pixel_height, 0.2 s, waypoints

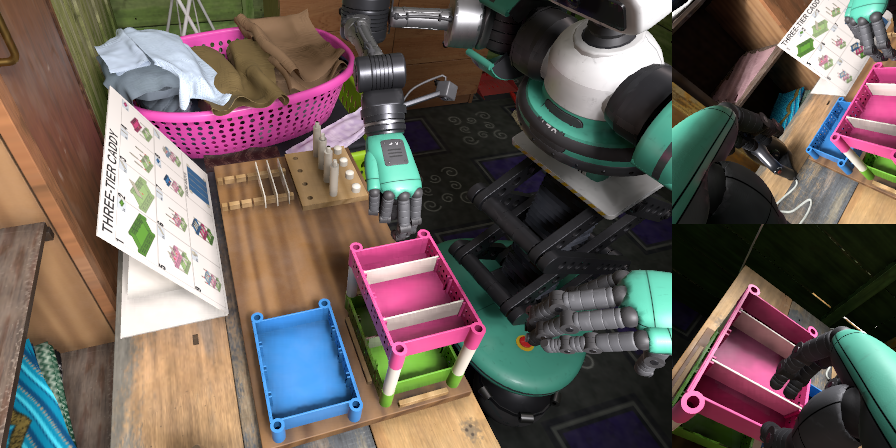R 115 504 501, 2 100 -7, 22 -7 -97, 28, tips 15 25 124, 24 68 125, 6 68 126, -10 41 66, -22 40 59. L 268 392 232, -24 97 9, 92 25 -31, 96, tips 15 12 123, 21 -106 124, 4 -106 125, -12 -107 122, -28 -104 102. Base. Camera 752, 3 72 70, 100 -4 0

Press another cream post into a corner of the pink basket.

R382195249502506499501t500499500l500500500 L591339360500500500500 B500500500
